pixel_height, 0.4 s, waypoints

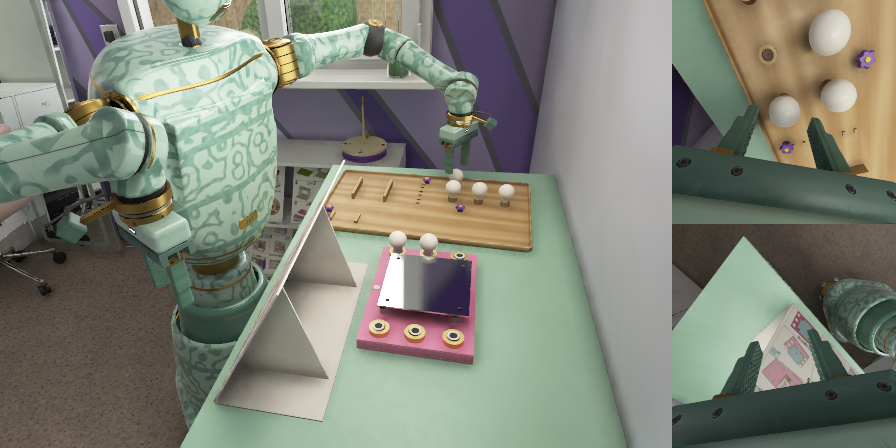R -251 418 515, 0 100 0, -72 0 69, 53. L 292 621 1234, 0 100 -2, -74 -1 -67, 58. Base. Camera 700, -4 54 84, 100 7 0

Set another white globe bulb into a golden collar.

R171287281 L455173051500499500500 B500500500
